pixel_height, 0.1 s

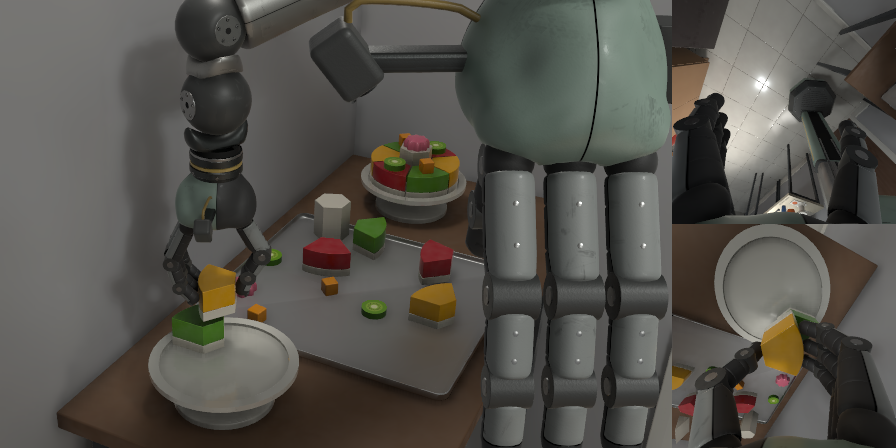R -118 602 958, -2 100 0, -100 -2 -2, 42, tips 0 -31 145, 23 25 147, 0 28 146, -23 25 146. L 91 226 346, 0 100 0, -6 0 100, 126, tips 0 76 145, 23 -74 147, 0 -74 147, -23 -74 147. Base. Camera 741, 2 47 88, 100 -4 0

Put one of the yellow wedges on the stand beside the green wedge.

R184296139500493502485t500503499i500498500m500498500r500499499 L521309515500500500500 B500500500
